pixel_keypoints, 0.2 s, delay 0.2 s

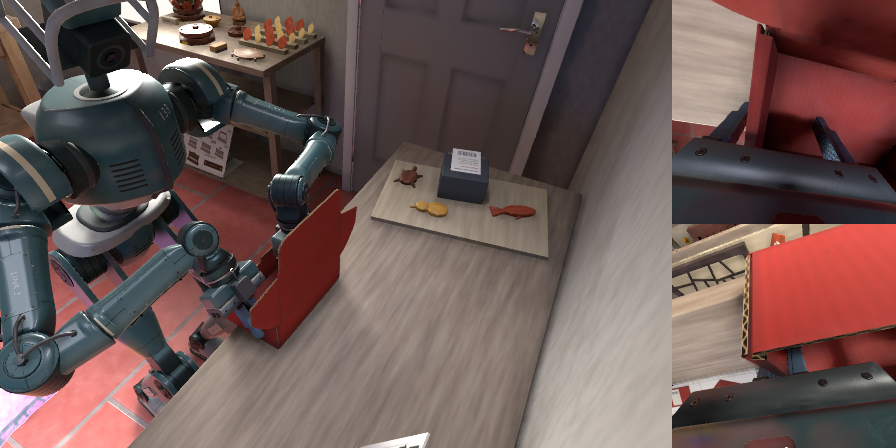R -144 198 845, 48 82 31, 54 -55 64, 10. L -74 98 987, 8 78 62, -54 55 -63, 85. Base. Camera 742, 2 -75 -66

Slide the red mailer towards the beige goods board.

R391591512420670513428657509 L459507505454589511479546504 B500500500
